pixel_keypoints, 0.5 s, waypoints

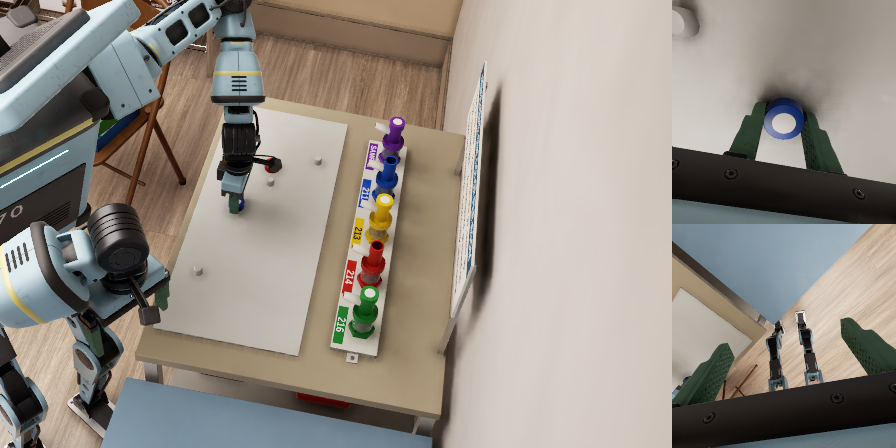R -312 151 1284, -11 64 76, -68 51 -53, 110. L -234 -52 2000, -11 64 76, -18 74 -65, 37. Base. Camera 1534, 11 -64 -76

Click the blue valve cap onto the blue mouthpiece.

R288578500 L469366480465432482469412479 B500500500
